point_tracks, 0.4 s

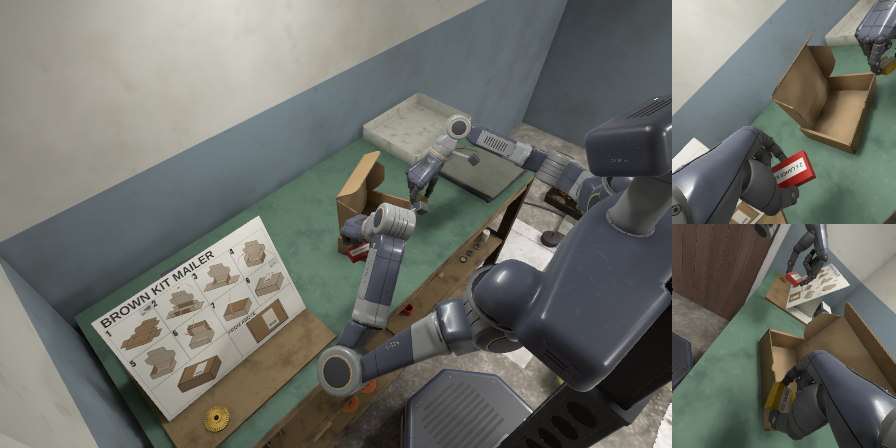R 257 -77 1245, 1 68 74, -84 41 -36, 22, tips 15 21 124, 15 70 125, 7 45 62, -10 43 55, -22 42 51. L 69 61 1027, 1 68 74, 54 62 -58, 22, tips 14 -21 124, 15 -71 125, 7 -45 63, -10 -43 56, -22 -42 51. Base. Camera 1840, -1 -67 -74
0: (425.1, 167.2, 1.156)
1: (424.3, 195.1, 1.252)
2: (413.8, 200.4, 1.237)
3: (0.015, 0.021, 0.124)
4: (0.015, 0.070, 0.125)
5: (0.007, 0.045, 0.062)
6: (-0.010, 0.043, 0.055)
7: (-0.022, 0.042, 0.051)
10: (364.2, 214.1, 0.939)
11: (367.2, 252.6, 1.015)
12: (357.6, 241.7, 1.039)
13: (0.014, -0.021, 0.124)
14: (0.015, -0.071, 0.125)
15: (0.007, -0.045, 0.063)
16: (-0.010, -0.043, 0.056)
17: (-0.022, -0.042, 0.051)
base: (0.000, 0.000, 0.000)

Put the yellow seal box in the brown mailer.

0: (428.9, 154.6, 1.186)
1: (426.0, 183.5, 1.280)
2: (419.5, 187.0, 1.270)
3: (0.015, 0.033, 0.122)
4: (0.017, 0.059, 0.123)
6: (-0.010, 0.042, 0.056)
7: (-0.022, 0.042, 0.050)
10: (384.8, 200.5, 1.014)
11: (384.6, 235.2, 1.096)
12: (378.5, 229.1, 1.111)
13: (0.015, -0.032, 0.122)
14: (0.017, -0.060, 0.123)
15: (0.007, -0.044, 0.063)
16: (-0.011, -0.043, 0.056)
